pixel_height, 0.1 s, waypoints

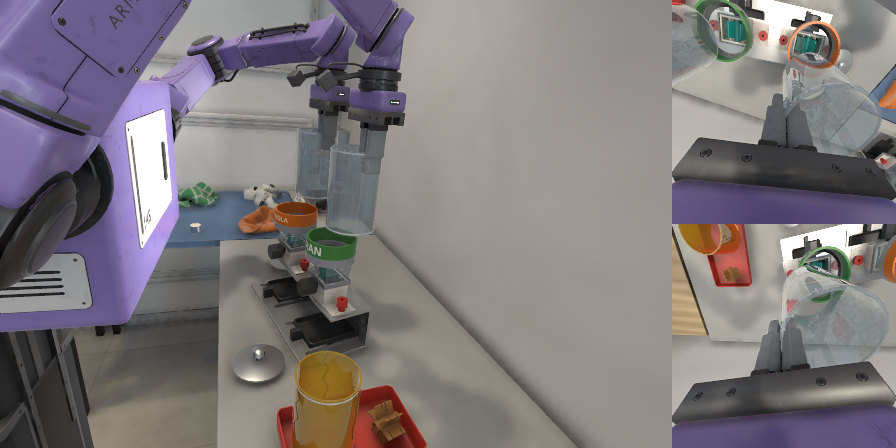R 69 125 616, 1 100 -1, -48 1 88, 6. L -12 124 815, 1 100 0, -49 0 87, 6. Base. Camera 538, 3 36 93, 100 -8 0

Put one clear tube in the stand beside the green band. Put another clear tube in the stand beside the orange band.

R353162411502501501494 L310143412500500501494 B500500499
